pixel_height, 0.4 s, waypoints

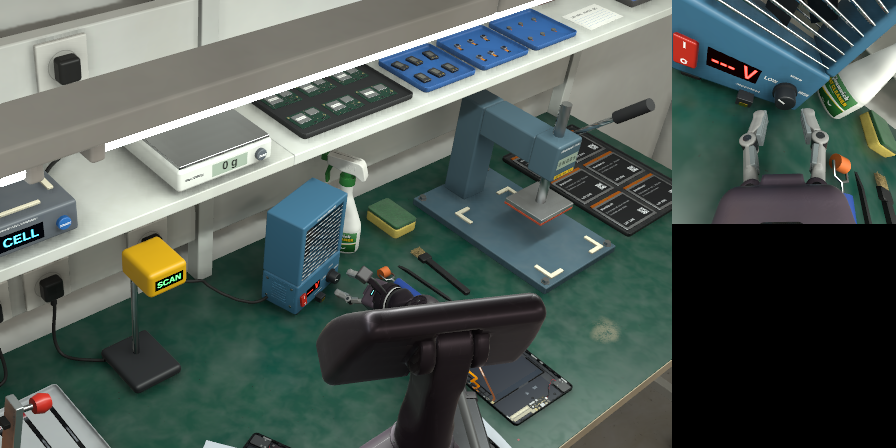R 141 1223 1446, -69 27 67, 46 -56 69, 34. Camera 1260, 6 60 80, 100 -10 0

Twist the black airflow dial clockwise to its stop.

R335278037
